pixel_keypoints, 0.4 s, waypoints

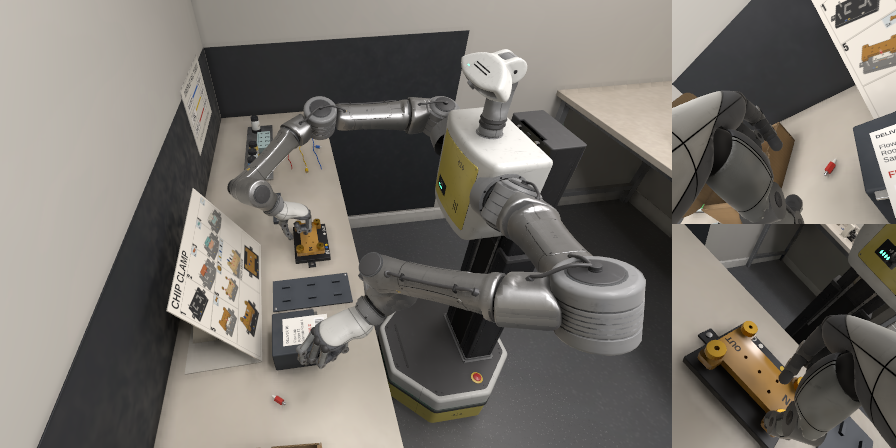R -120 29 1165, 2 75 66, 92 -27 28, 19, tips 14 26 134, 17 76 136, 7 47 80, -11 44 71. L -34 288 797, -27 81 52, 84 -7 54, 34, tips 14 -16 125, 16 -86 127, 7 -47 80, -11 -43 71. Base. Camera 891, -2 -74 -67

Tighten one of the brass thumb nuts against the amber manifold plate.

R458459512459508508463499516t500500500i500499500m500500499r500500500 L498641500495691502472702498t500501500i500500500m500500500r500500500 B500500500
